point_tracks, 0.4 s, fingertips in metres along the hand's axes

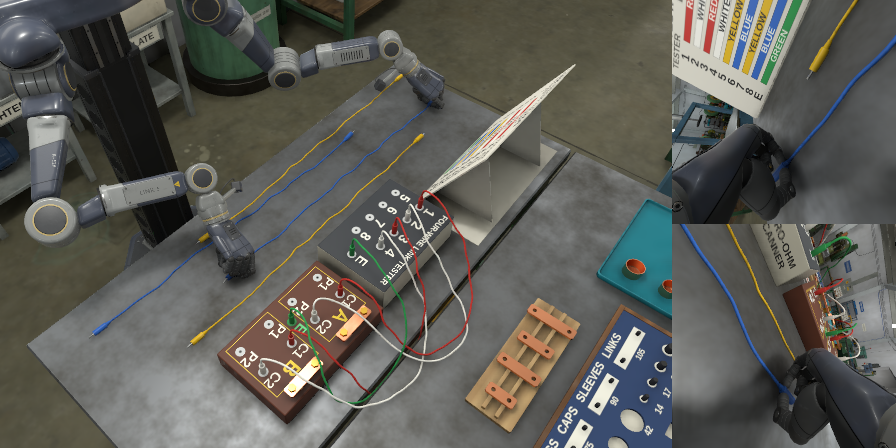R -237 119 1261, -22 86 47, 85 40 -34, 0, tips 17 35 106, 19 57 107, 7 44 66, -10 40 59, -21 40 53. L 286 -359 1638, 30 30 90, -75 -51 42, 0, tips 18 -36 105, 19 -57 107, 7 -43 66, -10 -40 59, -21 -40 53. Base. Camera 1058, -1 -62 -78
0: (239.3, 230.6, 1.205)
1: (228.9, 272.8, 1.265)
2: (235.7, 276.6, 1.258)
3 thumb: (0.017, 0.035, 0.106)
4 index: (0.019, 0.057, 0.107)
5 middle: (0.007, 0.044, 0.066)
6 ring: (-0.010, 0.040, 0.059)
7 little: (-0.021, 0.040, 0.053)
10: (424.4, 82.0, 1.530)
11: (427.7, 102.1, 1.643)
12: (433.2, 104.9, 1.634)
13 thumb: (0.018, -0.036, 0.105)
14 index: (0.019, -0.057, 0.107)
15 middle: (0.007, -0.043, 0.066)
16 ring: (-0.010, -0.040, 0.059)
17 little: (-0.021, -0.040, 0.053)
base: (0.000, 0.000, 0.000)

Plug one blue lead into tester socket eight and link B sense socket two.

0: (232.5, 221.7, 1.185)
1: (225.8, 267.0, 1.241)
2: (232.6, 270.5, 1.233)
3 thumb: (0.020, 0.051, 0.097)
4 index: (0.021, 0.043, 0.099)
5 middle: (0.007, 0.045, 0.063)
6 ring: (-0.010, 0.042, 0.057)
7 little: (-0.021, 0.040, 0.052)
10: (418.2, 75.4, 1.500)
11: (424.8, 98.5, 1.609)
12: (430.5, 100.6, 1.599)
13 thumb: (0.019, -0.051, 0.097)
14 index: (0.022, -0.043, 0.099)
15 middle: (0.007, -0.044, 0.063)
16 ring: (-0.010, -0.041, 0.056)
17 little: (-0.021, -0.041, 0.051)
